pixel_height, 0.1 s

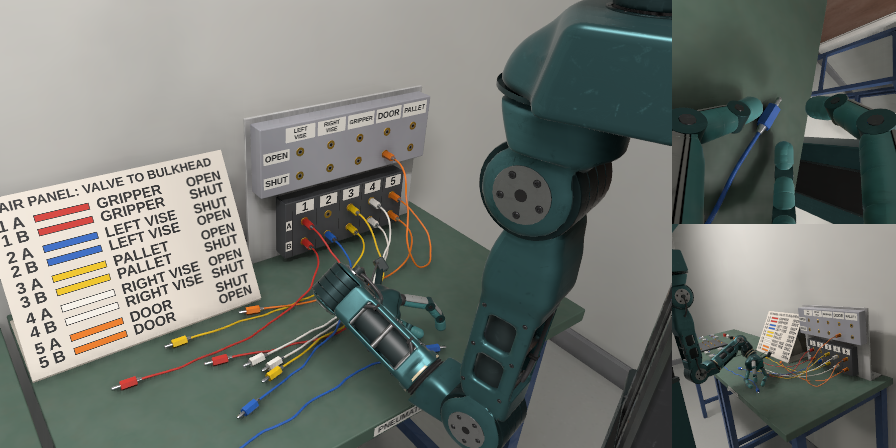R 191 701 825, 82 56 12, 41 -42 -81, 44, tips 0 -30 152, 26 15 153, -27 16 152. Base. Camera 739, 2 50 86, 100 -5 0

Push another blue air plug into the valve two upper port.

R428339029500498500491t500505500i495497500m504498500 B500500500
